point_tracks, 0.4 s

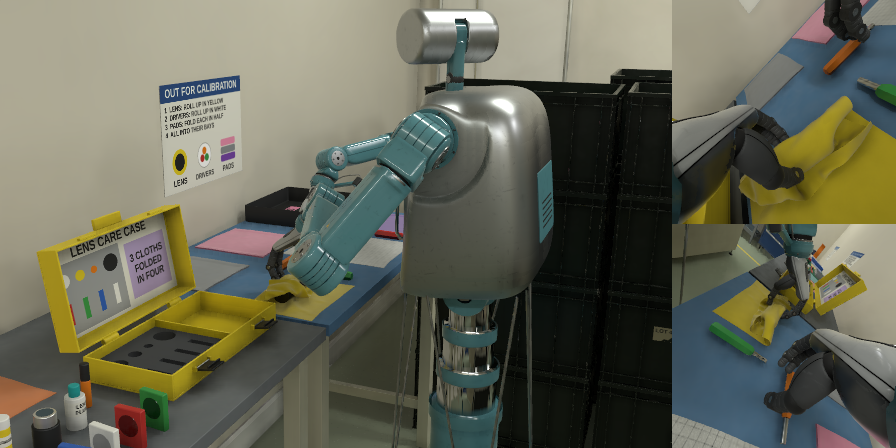R -58 42 2036, 0 97 26, -55 21 -81, 44, tips 15 18 124, 21 76 125, 4 76 125. L -104 131 1839, 5 97 23, 91 5 -40, 38, tips 15 -18 124, 22 -72 125, 4 -72 125. Base. Camera 1462, 1 -97 -26
0: (312.8, 194.3, 2.006)
1: (319.8, 236.4, 2.062)
2: (305.8, 242.0, 2.011)
3: (0.015, 0.018, 0.124)
4: (0.021, 0.076, 0.125)
5: (0.004, 0.076, 0.125)
10: (287.7, 229.2, 1.811)
11: (301.9, 279.5, 1.827)
12: (279.8, 277.5, 1.851)
13: (0.015, -0.018, 0.124)
14: (0.022, -0.072, 0.125)
15: (0.004, -0.072, 0.125)
base: (0.000, 0.000, 0.000)

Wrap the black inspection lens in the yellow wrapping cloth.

0: (312.6, 194.4, 2.006)
1: (319.7, 236.4, 2.062)
2: (305.7, 242.0, 2.011)
10: (302.1, 232.5, 1.797)
11: (299.8, 282.0, 1.832)
12: (283.5, 275.4, 1.845)
13: (0.016, -0.033, 0.121)
14: (0.021, -0.064, 0.123)
15: (0.004, -0.068, 0.124)
